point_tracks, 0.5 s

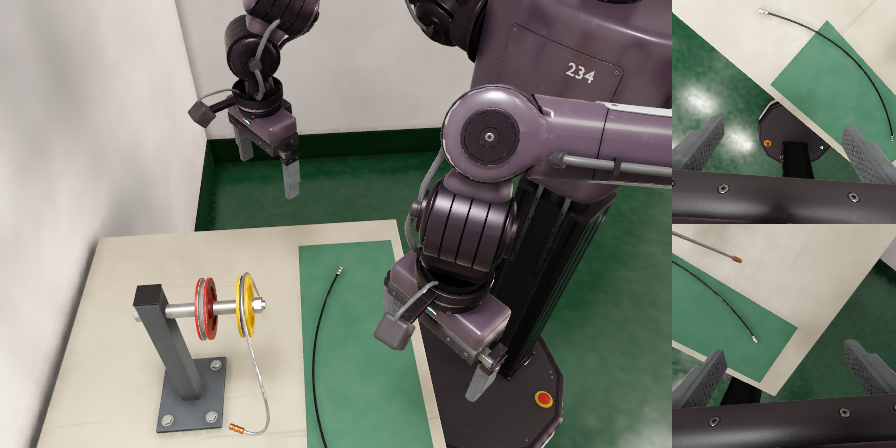R -107 -84 818, 0 68 73, -66 -55 51, 110. L 107 140 574, 0 68 73, -66 -55 51, 110. Camera 804, 0 -68 -73
0: (258.8, 105.4, 0.730)
1: (292.9, 190.8, 0.785)
2: (243.7, 150.0, 0.852)
10: (448.7, 285.4, 0.486)
11: (389.5, 312.1, 0.607)
12: (478.9, 391.1, 0.541)

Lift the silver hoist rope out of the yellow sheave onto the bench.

0: (260.3, 117.6, 0.746)
1: (293.6, 200.5, 0.801)
2: (245.2, 159.7, 0.867)
10: (444.6, 298.8, 0.502)
11: (387.6, 322.2, 0.623)
12: (474.1, 400.1, 0.557)
